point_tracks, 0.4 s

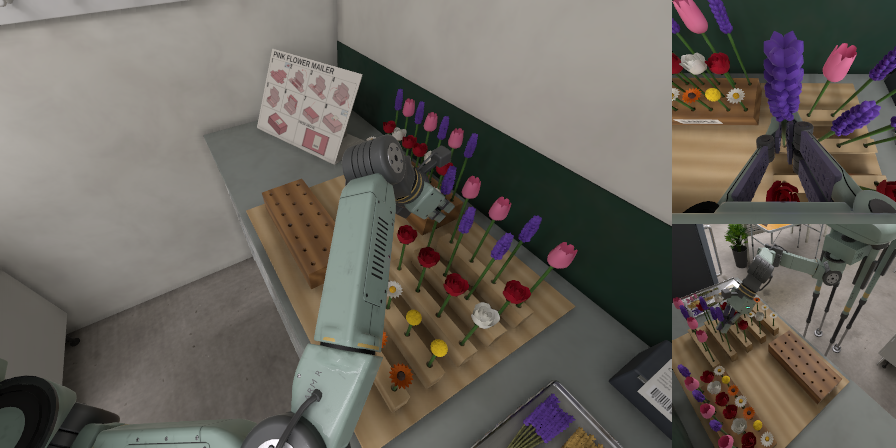R 210 -31 605, 64 22 74, 48 64 -60, 5. Base. Camera 645, -2 -68 -74
0: (412.2, 189.9, 0.516)
1: (434.4, 204.0, 0.613)
2: (442.9, 211.4, 0.598)
base: (0.000, 0.000, 0.000)

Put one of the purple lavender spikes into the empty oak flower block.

0: (392.5, 165.1, 0.510)
1: (418.0, 183.2, 0.607)
2: (426.3, 190.3, 0.591)
